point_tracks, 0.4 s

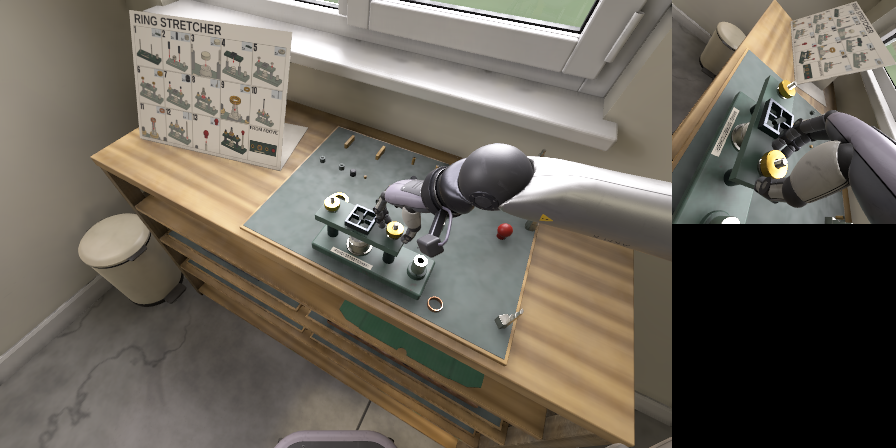R 96 8 511, 0 62 79, -64 -60 48, 31, tips 13 17 105, 20 61 105, 6 61 105, -9 34 55. Base. Head 0 52. Camera 1333, 0 -62 -78
0: (407.1, 173.0, 0.417)
1: (405.8, 237.5, 0.499)
2: (382.7, 218.3, 0.523)
3: (0.013, 0.017, 0.105)
4: (0.020, 0.061, 0.105)
5: (0.006, 0.061, 0.105)
6: (-0.009, 0.034, 0.055)
base: (0.000, 0.000, 0.000)
head: (-0.001, 0.902)

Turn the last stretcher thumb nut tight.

0: (407.2, 173.1, 0.417)
1: (400.5, 233.2, 0.505)
2: (387.7, 222.3, 0.519)
3: (0.013, 0.024, 0.105)
4: (0.020, 0.056, 0.105)
5: (0.006, 0.056, 0.105)
